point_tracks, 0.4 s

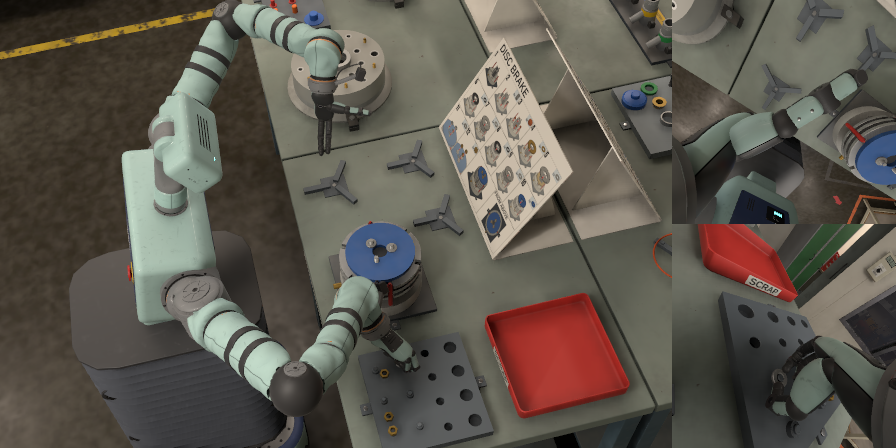R 134 291 1813, 8 59 80, 75 50 -44, 9, tips 15 24 90, 15 53 92, 5 37 58. L -19 -176 1914, 3 98 -21, 12 -21 -97, 71, tips 101 -4 42, 19 -89 104, 4 -85 108. Base. Camera 2545, -7 -59 -80
0: (398.5, 334.9, 1.717)
1: (394.1, 359.4, 1.819)
2: (404.9, 367.3, 1.806)
3: (0.015, 0.024, 0.090)
4: (0.015, 0.053, 0.092)
5: (0.005, 0.037, 0.058)
10: (325.0, 90.6, 1.939)
11: (328.9, 136.1, 1.870)
12: (324.2, 148.5, 1.958)
13: (0.101, -0.004, 0.042)
14: (0.019, -0.089, 0.104)
15: (0.004, -0.085, 0.108)
base: (0.000, 0.000, 0.000)

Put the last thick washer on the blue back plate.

0: (398.3, 331.3, 1.705)
1: (395.4, 357.3, 1.805)
2: (403.0, 362.7, 1.797)
3: (0.015, 0.027, 0.089)
4: (0.016, 0.050, 0.090)
5: (0.005, 0.037, 0.055)
10: (325.1, 90.5, 1.939)
11: (328.9, 136.0, 1.870)
12: (324.2, 148.5, 1.958)
14: (0.019, -0.090, 0.104)
15: (0.004, -0.086, 0.107)
